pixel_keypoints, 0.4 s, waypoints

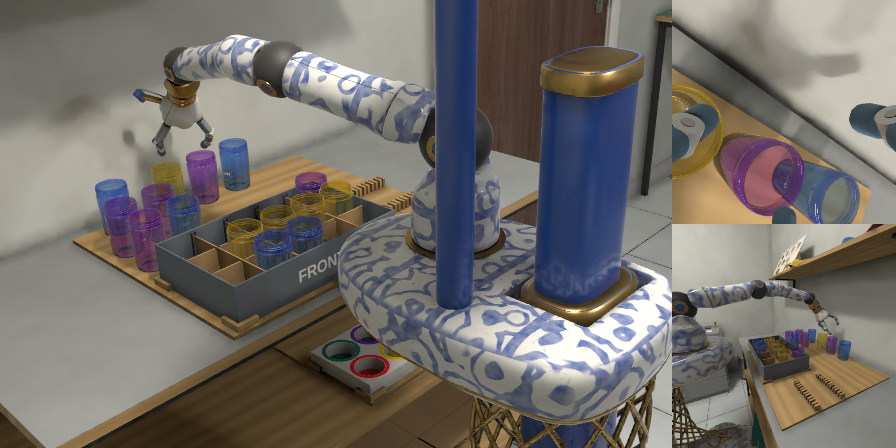R -347 -194 1910, -18 47 86, 65 -61 46, 92, tips 0 -54 147, 47 27 147, -47 27 147. Base. Camera 803, -5 -90 -43

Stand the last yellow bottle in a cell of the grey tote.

R346322500325391499363347501t500500500i500500500m500500500 B500507500
